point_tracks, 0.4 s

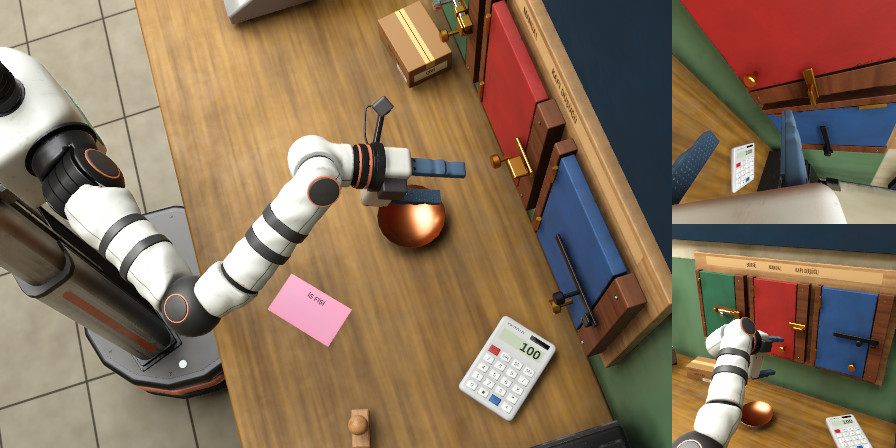R 172 -76 1180, 97 4 22, 22 -33 -92, 96. Camera 2251, -12 -35 -93
0: (373.9, 166.2, 1.154)
1: (440.8, 185.6, 1.234)
2: (469.3, 153.9, 1.127)

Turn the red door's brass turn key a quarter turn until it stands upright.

0: (377.1, 167.3, 1.151)
1: (449.0, 180.1, 1.211)
2: (467.3, 158.9, 1.141)
